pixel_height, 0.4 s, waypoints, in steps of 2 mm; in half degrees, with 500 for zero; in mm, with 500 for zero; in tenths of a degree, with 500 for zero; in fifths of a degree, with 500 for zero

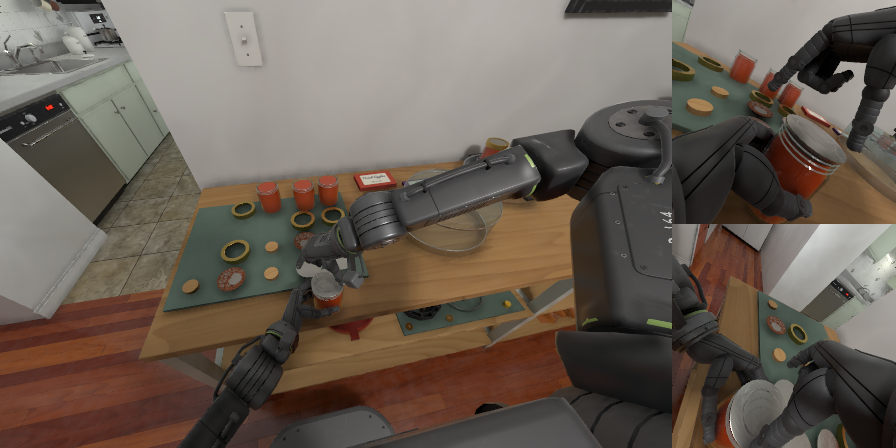R -34 402 256, 0 100 0, -92 0 39, 61, tips 12 -10 103, 12 90 104, 5 37 62, -9 34 55, -18 33 50. L -20 471 245, 86 29 42, 44 0 -90, 65, tips 12 -3 105, 17 -82 106, 3 -79 105, -11 -78 102, -23 -77 91. Base. Head -11 45. Camera 1280, 0 71 71, 100 0 0

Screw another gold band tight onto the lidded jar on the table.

R264247437500485500499t500500500i500500500m500500499r500500500l500500500 L326294404500500500485t499465494i500513502m500514499r500505500l500500500 B500500500
